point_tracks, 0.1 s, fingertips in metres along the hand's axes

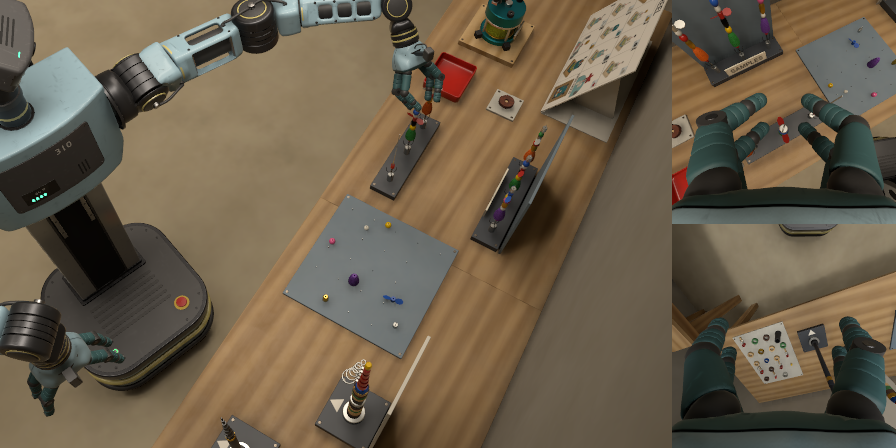R -423 248 1100, -5 46 88, 75 -57 34, 112, tips 19 -66 131, 19 66 131, -19 66 131, -19 -66 131. L 197 -282 1531, 31 86 40, -85 44 -28, 35, tips 19 25 131, 19 -25 131, -19 -25 131, -19 25 131. Base. Camera 2239, 5 -46 -88
0: (53.5, 352.6, 0.994)
1: (41.2, 400.4, 1.078)
2: (111.8, 348.5, 1.123)
3 thumb: (0.019, -0.066, 0.131)
4 index: (0.019, 0.066, 0.131)
5 middle: (-0.019, 0.066, 0.131)
6 ring: (-0.019, -0.066, 0.131)
10: (407.4, 48.6, 1.482)
11: (411.7, 104.0, 1.523)
12: (431.2, 94.7, 1.538)
13 thumb: (0.019, 0.025, 0.131)
14 index: (0.019, -0.025, 0.131)
15 middle: (-0.019, -0.025, 0.131)
16 ring: (-0.019, 0.025, 0.131)
base: (0.000, 0.000, 0.000)

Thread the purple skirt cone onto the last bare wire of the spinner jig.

0: (53.4, 352.7, 0.994)
1: (41.2, 400.5, 1.078)
2: (111.7, 348.6, 1.123)
10: (406.7, 46.4, 1.460)
11: (411.2, 102.6, 1.501)
12: (430.9, 93.2, 1.516)
